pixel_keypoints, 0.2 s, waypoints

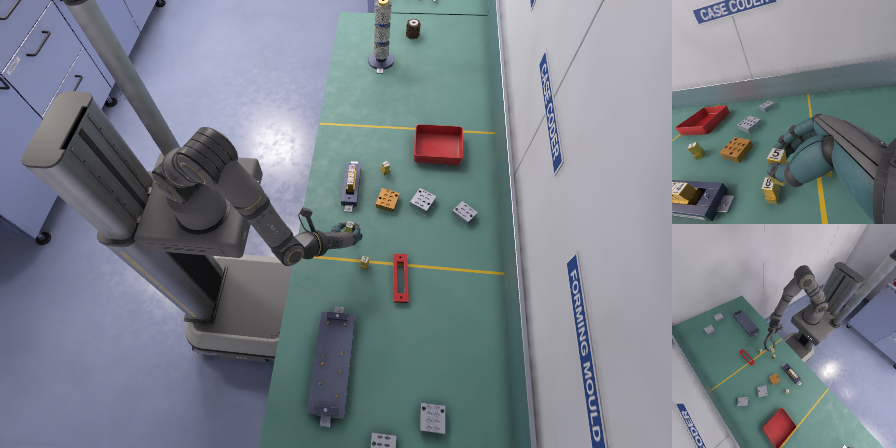R 37 7 1181, 26 -39 88, 94 30 -14, 13, tips 12 26 104, 20 52 105, 5 52 105. Base. Camera 1142, -6 -48 -87

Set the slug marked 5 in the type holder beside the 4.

R503494533507467530513468533t501514496i499494498m500493497
